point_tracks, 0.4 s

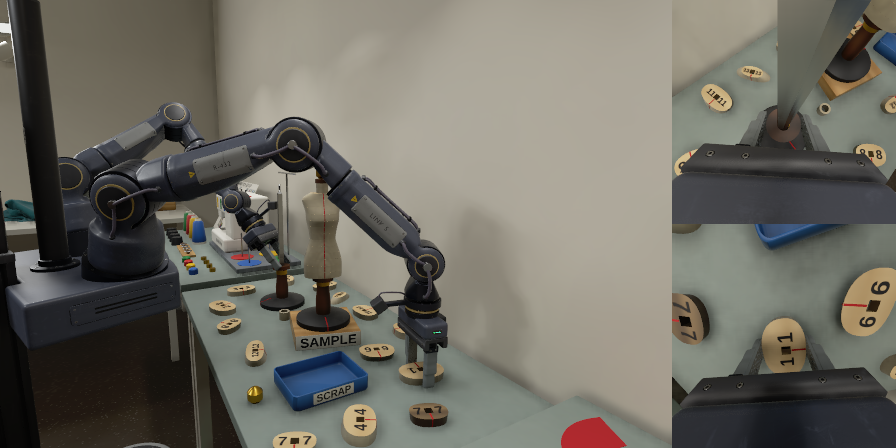R 163 287 782, 0 98 17, -30 -17 94, 58. L -157 112 1159, 60 79 -10, -35 16 -92, 49. Base. Camera 429, 0 -99 -17
0: (420.8, 312.2, 0.761)
1: (428.9, 381.2, 0.745)
2: (409.2, 360.7, 0.819)
10: (256.2, 228.8, 1.171)
11: (274.7, 264.8, 1.128)
12: (286.1, 258.9, 1.191)
base: (0.000, 0.000, 0.000)

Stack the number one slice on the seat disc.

0: (420.8, 312.1, 0.761)
1: (428.6, 380.8, 0.746)
2: (409.4, 360.8, 0.818)
10: (256.2, 230.2, 1.172)
11: (274.8, 266.2, 1.130)
12: (285.9, 260.3, 1.191)
